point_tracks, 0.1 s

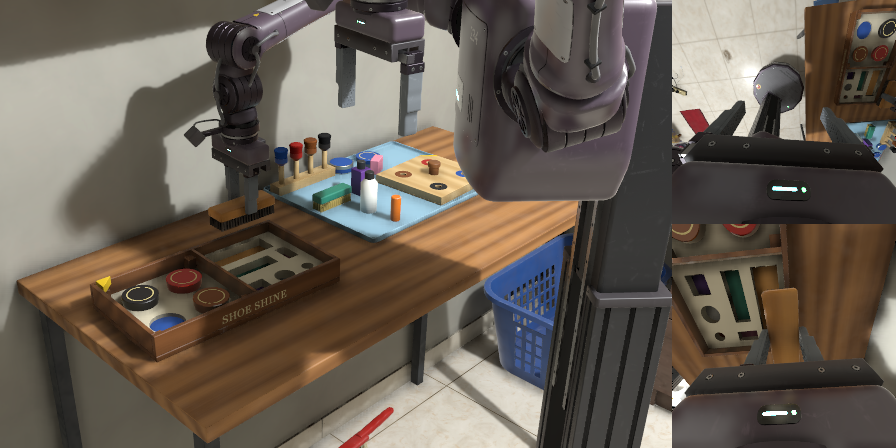R -167 -40 1484, -1 89 46, -67 -35 66, 41. L 47 -135 982, -1 90 45, -56 -37 74, 110. Base. Camera 734, 1 -90 -44
0: (238.8, 138.0, 1.429)
1: (251.6, 206.6, 1.464)
2: (231.4, 195.3, 1.504)
10: (377.9, 6.6, 0.929)
11: (343.6, 94.9, 1.030)
12: (409.4, 124.7, 0.934)
base: (0.000, 0.000, 0.000)

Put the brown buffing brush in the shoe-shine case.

0: (234.2, 150.1, 1.404)
1: (245.8, 218.7, 1.441)
2: (228.7, 209.0, 1.475)
10: (378.6, 6.9, 0.928)
11: (344.1, 95.1, 1.030)
12: (410.0, 125.1, 0.934)
